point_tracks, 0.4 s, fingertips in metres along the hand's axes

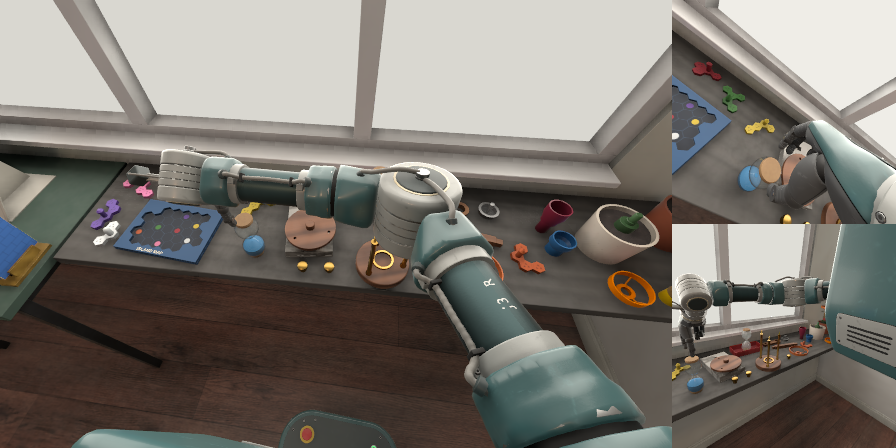R -216 -33 633, -1 60 80, 14 -79 59, 52, tips 15 13 124, 23 80 125, 6 81 125, -10 40 66, -21 39 59. Base. Camera 664, 0 -60 -80
0: (219.6, 166.8, 0.537)
1: (231.0, 220.9, 0.612)
2: (242.2, 195.8, 0.655)
3 thumb: (0.015, 0.013, 0.124)
4 index: (0.023, 0.080, 0.125)
5 middle: (0.006, 0.081, 0.125)
6 ring: (-0.010, 0.040, 0.066)
7 little: (-0.021, 0.039, 0.059)
base: (0.000, 0.000, 0.000)

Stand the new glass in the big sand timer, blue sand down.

0: (221.6, 169.5, 0.543)
1: (232.8, 222.4, 0.618)
2: (243.5, 198.2, 0.660)
3 thumb: (0.015, 0.015, 0.124)
4 index: (0.023, 0.079, 0.125)
5 middle: (0.006, 0.079, 0.125)
7 little: (-0.021, 0.039, 0.060)
